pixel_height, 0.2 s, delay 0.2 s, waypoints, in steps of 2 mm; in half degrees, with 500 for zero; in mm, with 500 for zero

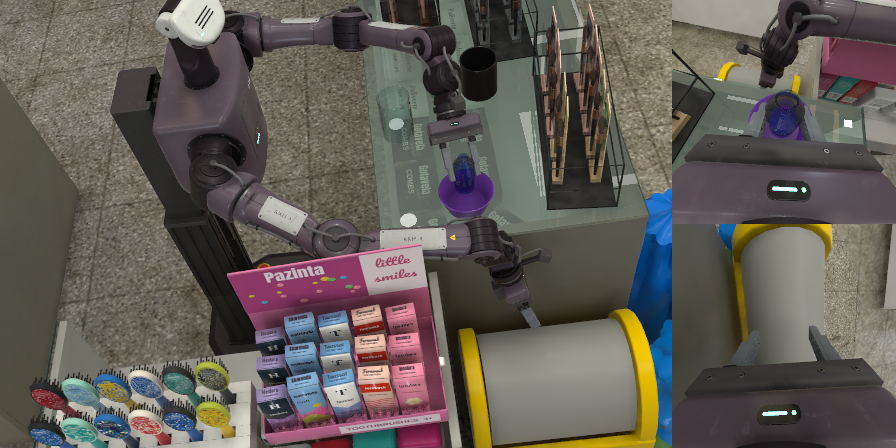R 158 1610 887, 34 92 -21, 8 -25 -97, 70. L 44 1373 1101, 13 64 -75, -99 -1 -17, 44. Camera 2503, -14 80 58, 99 17 0

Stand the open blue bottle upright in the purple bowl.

R529309447500500500500 L464187543500498500490
